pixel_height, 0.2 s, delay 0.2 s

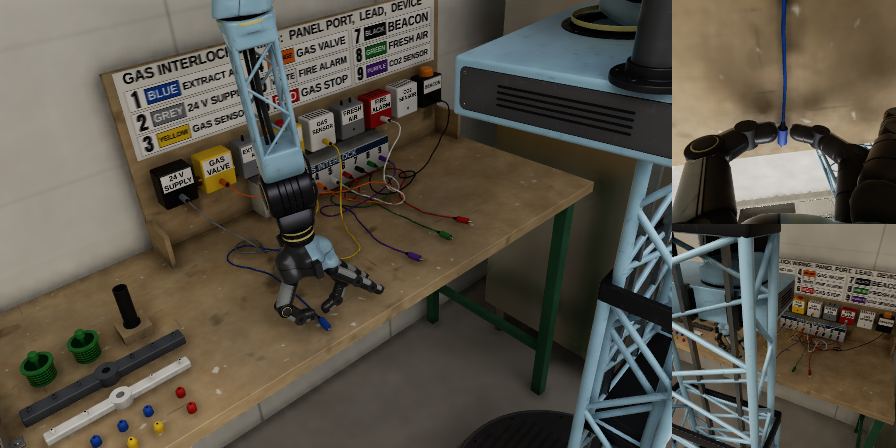R -97 738 857, 11 99 -4, 87 -7 50, 14, tips 0 -20 158, 30 125 157, 0 17 160, -30 125 157. Base. Camera 757, -5 53 85, 100 9 0

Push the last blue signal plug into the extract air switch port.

R319318005500500500501t500500500i500500500m500500500r500500500 B500500500
